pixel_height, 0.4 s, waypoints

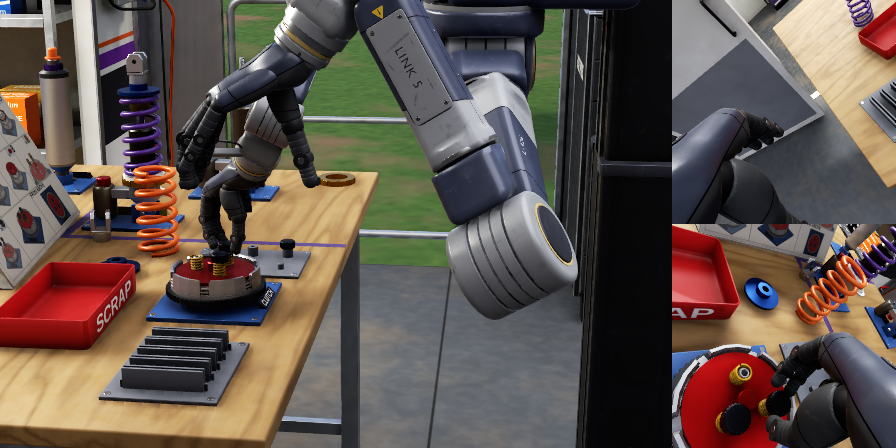R -171 513 1611, 0 100 1, -62 -1 79, 25, tips 12 26 124, 24 67 125, 6 66 124, -10 40 62, -21 40 55. L -86 275 1087, 0 100 0, 99 0 -15, 96, tips 15 12 123, 21 -106 124, 4 -106 125, -13 -107 122, -28 -104 102. Base. Camera 603, 0 29 96, 100 1 0

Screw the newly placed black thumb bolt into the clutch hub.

R225242090499400499499t503502501i499498500m500499501r500500504l500499504 L251174328500500500500 B500500500
